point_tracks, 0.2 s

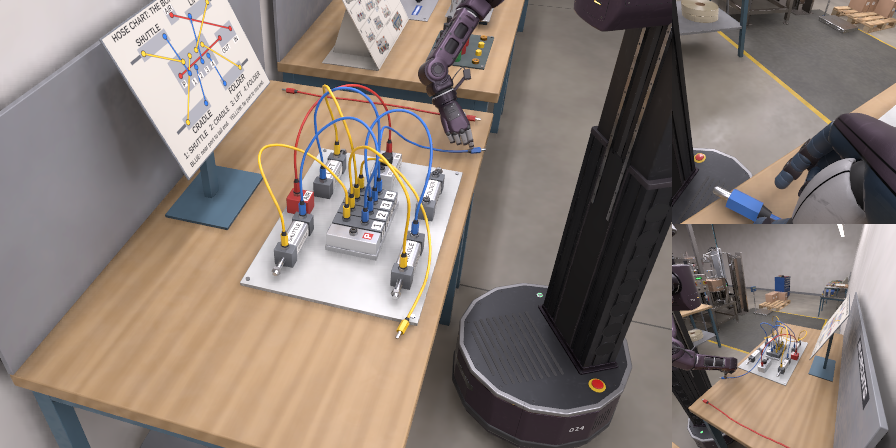R 346 -216 1734, 41 61 67, 16 68 -72, 14, tips 13 20 104, 13 58 106, 6 36 62, -8 34 55, -18 33 50. Base. Camera 1839, -1 -77 -64
0: (454.2, 106.4, 1.653)
1: (465.7, 136.2, 1.746)
2: (469.7, 144.0, 1.722)
3: (0.013, 0.020, 0.104)
4: (0.013, 0.058, 0.106)
5: (0.006, 0.036, 0.062)
6: (-0.008, 0.034, 0.055)
7: (-0.018, 0.033, 0.050)
base: (0.000, 0.000, 0.000)

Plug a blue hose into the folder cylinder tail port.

0: (457.4, 112.4, 1.667)
1: (468.9, 141.8, 1.759)
2: (472.7, 149.5, 1.735)
5: (0.006, 0.036, 0.061)
